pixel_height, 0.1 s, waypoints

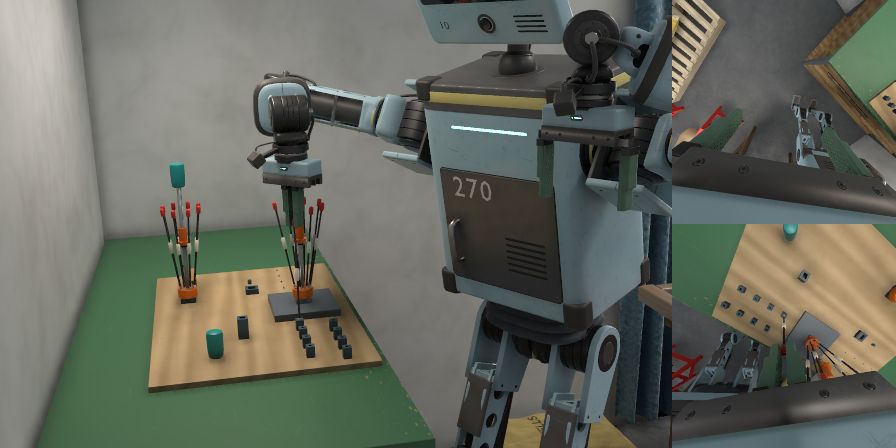R -96 384 1520, 0 100 0, -83 0 56, 8. L 327 247 1061, 0 100 0, -65 0 76, 110. Base. Camera 625, -1 25 97, 100 4 0

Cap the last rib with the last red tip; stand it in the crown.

R294222235500499500492 L583194378 B500500500
